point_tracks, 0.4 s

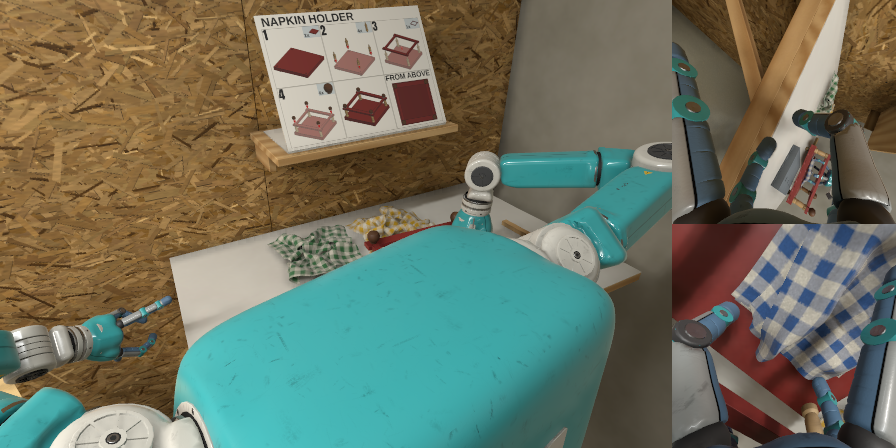R 288 85 933, -3 89 45, -42 -42 80, 97, tips 0 -58 123, 95 0 109, 0 52 125, -96 0 108. L -377 208 830, 45 4 89, -60 -73 34, 26, tips 0 20 123, 94 0 110, 0 -20 123, -92 0 112. Base. Camera 603, -4 -87 -49
0: (473.9, 212.4, 0.879)
1: (482.6, 274.6, 0.886)
2: (447.5, 248.8, 0.980)
3: (0.000, -0.058, 0.123)
4: (0.095, 0.000, 0.109)
5: (0.000, 0.052, 0.125)
6: (-0.096, 0.000, 0.108)
10: (85.5, 340.4, 0.724)
11: (139.9, 318.4, 0.838)
12: (150.2, 337.3, 0.823)
13: (0.000, 0.020, 0.123)
14: (0.094, 0.000, 0.110)
15: (0.000, -0.020, 0.123)
16: (-0.092, 0.000, 0.112)
base: (0.000, 0.000, 0.000)

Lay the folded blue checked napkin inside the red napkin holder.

0: (475.0, 207.1, 0.873)
1: (485.5, 270.9, 0.876)
2: (447.1, 243.5, 0.977)
3: (0.000, -0.059, 0.123)
4: (0.096, 0.000, 0.109)
5: (0.000, 0.059, 0.124)
6: (-0.096, 0.000, 0.109)
10: (85.4, 340.4, 0.724)
11: (139.9, 318.5, 0.838)
12: (150.1, 337.2, 0.823)
14: (0.097, 0.000, 0.107)
16: (-0.096, 0.000, 0.108)
base: (0.000, 0.000, -0.001)
